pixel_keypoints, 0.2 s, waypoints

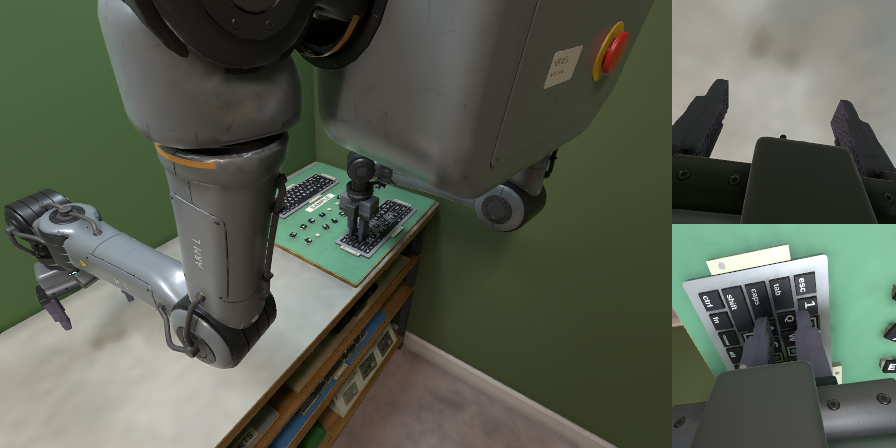R 61 26 941, 0 81 58, -81 -35 48, 23. L -453 157 642, 0 81 58, 76 -38 53, 94. Base. Camera 606, 0 -81 -58

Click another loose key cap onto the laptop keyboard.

R522460503526517505515511501 L233550498 B500500500
